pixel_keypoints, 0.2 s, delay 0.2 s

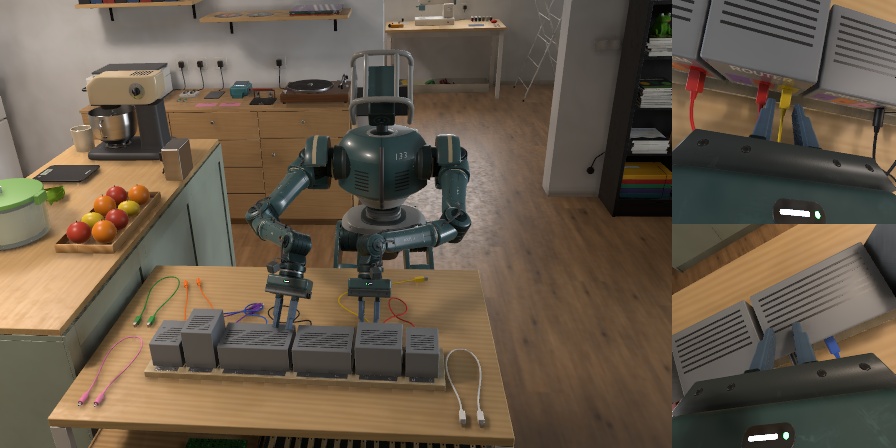R -136 254 1576, -17 97 -17, -94 -11 31, 25. L 85 264 1616, -4 99 -11, -99 -2 13, 25. Base. Camera 1020, -4 -90 -44

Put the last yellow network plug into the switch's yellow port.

R453542485454614485438610486 L548549530539614543554616536 B500500500
